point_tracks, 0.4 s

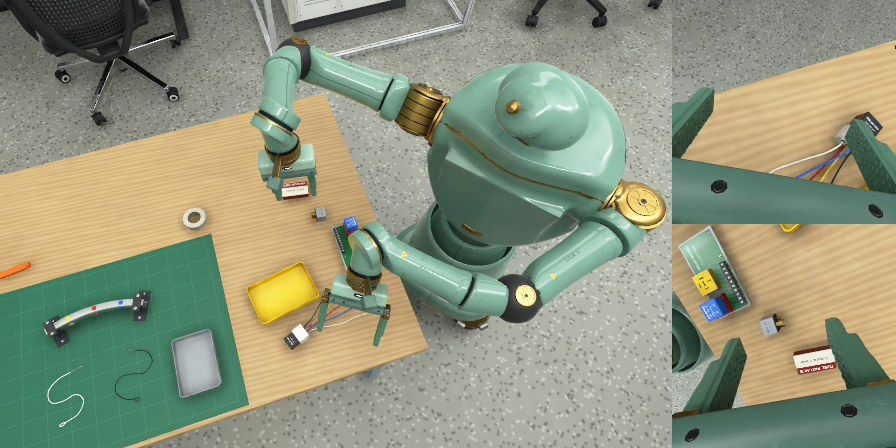R -89 -71 975, 10 56 82, -99 13 3, 67. L 27 227 927, -20 90 39, -97 -24 6, 110. Camera 1035, -1 -43 -90
0: (284.3, 153.6, 0.876)
1: (314.4, 188.3, 0.973)
2: (275.5, 193.5, 0.976)
10: (360.3, 282.8, 0.880)
11: (317.9, 323.2, 0.931)
12: (377.9, 338.8, 0.924)

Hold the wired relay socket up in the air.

0: (283.4, 155.0, 0.872)
1: (313.6, 188.9, 0.969)
2: (277.1, 196.3, 0.970)
10: (344.7, 276.4, 0.897)
11: (301.1, 308.7, 0.952)
12: (346.1, 335.5, 0.929)
